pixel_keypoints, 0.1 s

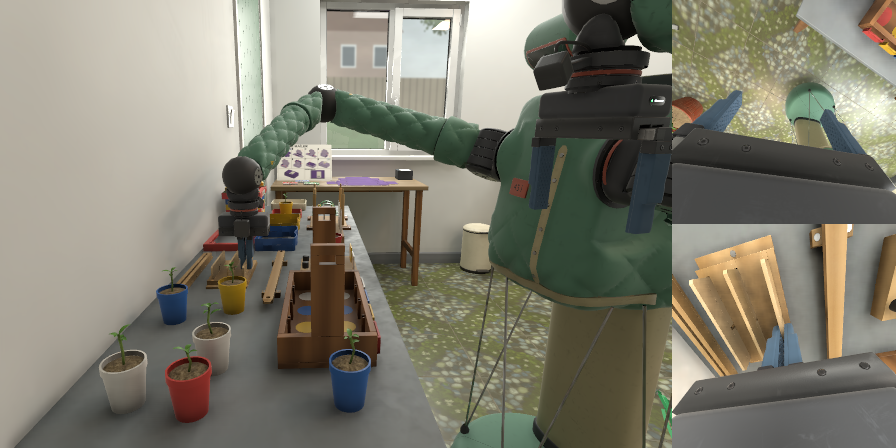R -213 94 950, -1 97 24, 100 0 5, 3. L 264 -17 427, 0 97 23, -30 -22 93, 110. Base. Camera 351, 1 -97 -23

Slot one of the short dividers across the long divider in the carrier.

R408484500406557501413557500 L762299501698460500805495500 B500500500
